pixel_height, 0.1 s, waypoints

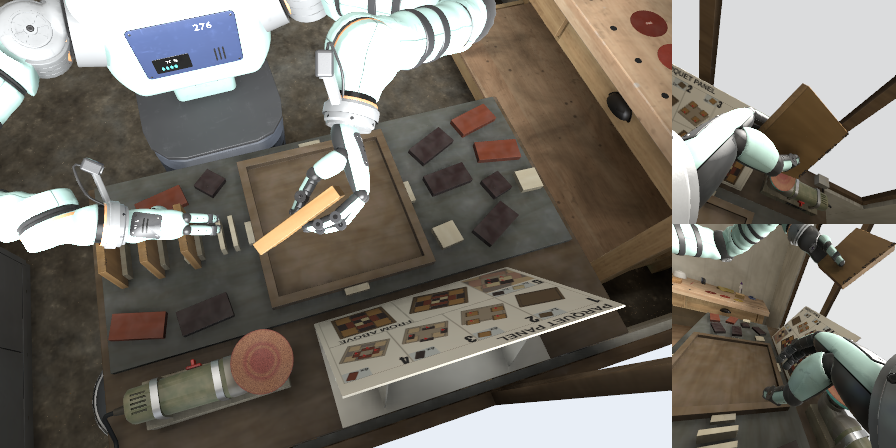R -197 635 288, 36 84 40, 92 -27 -27, 36, tips 12 15 105, 21 64 105, 5 64 105. L -21 454 213, -73 36 -58, -68 -28 68, 9, tips 12 -27 104, 20 -49 105, 5 -49 105. Base. Camera 861, 3 91 41, 100 -3 0

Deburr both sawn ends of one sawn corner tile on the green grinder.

R173209150445448518499t500500500 L305216406500499500491t501485494i499508497m499507497 B501500500
